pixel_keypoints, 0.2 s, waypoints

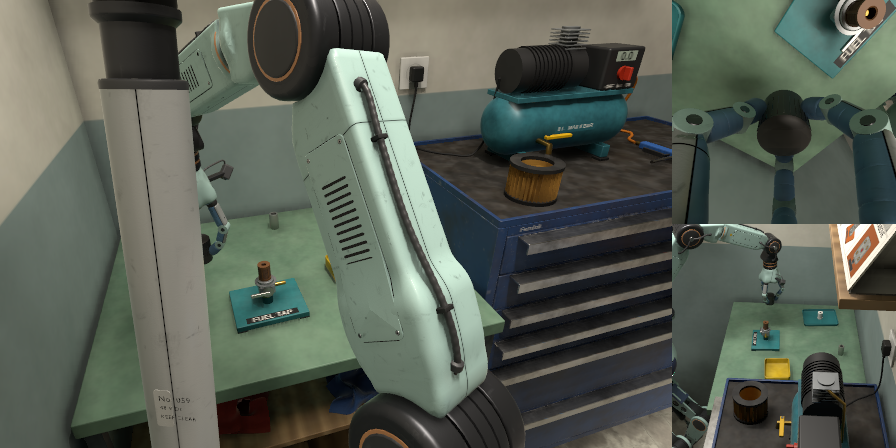R -247 42 770, 2 88 48, 44 42 -80, 33, tips 0 -25 146, 22 12 146, -21 12 146. Base. Camera 557, -1 -88 -48

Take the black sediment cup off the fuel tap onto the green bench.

R335470514346551505351565522t500525487i467481478m531482479 B500500500
